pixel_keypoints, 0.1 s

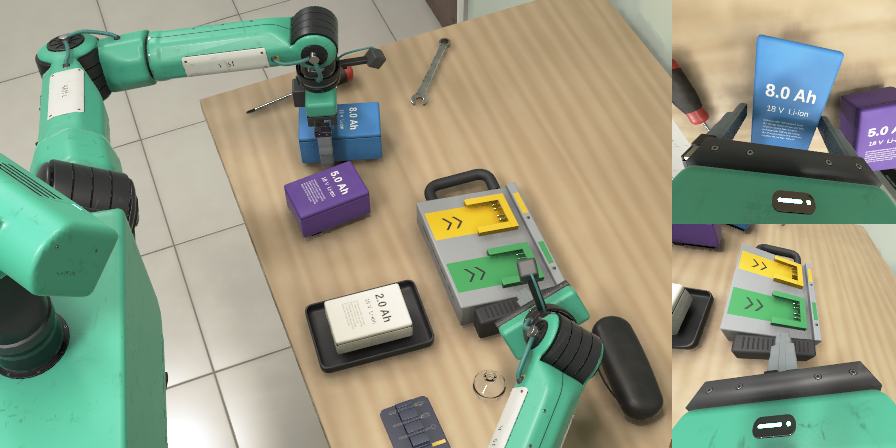R 268 105 1460, -4 -23 97, 85 -53 -9, 0. L -16 -152 1713, 8 61 78, 2 79 -62, 105. Camera 1291, -8 -62 -78

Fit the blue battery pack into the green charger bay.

R707661515681629515693618515 L484291505491410505490329505
